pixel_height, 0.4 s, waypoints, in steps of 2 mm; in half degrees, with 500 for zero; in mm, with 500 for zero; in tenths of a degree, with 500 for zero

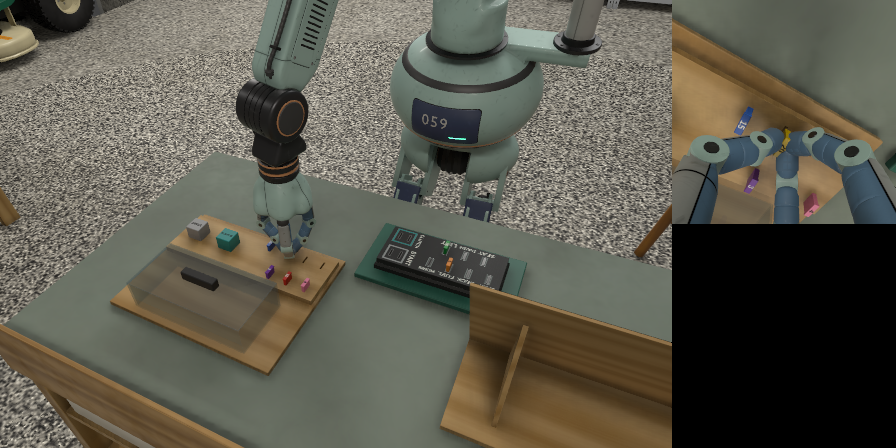R -99 568 611, -1 100 -1, 89 0 -45, 0, tips 0 -8 144, 4 6 143, -5 6 143. Base. Camera 1354, -2 65 76, 100 4 0

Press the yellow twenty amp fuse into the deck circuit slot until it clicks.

R288236404500500500553t500536468i462475449m537475450 B500500500
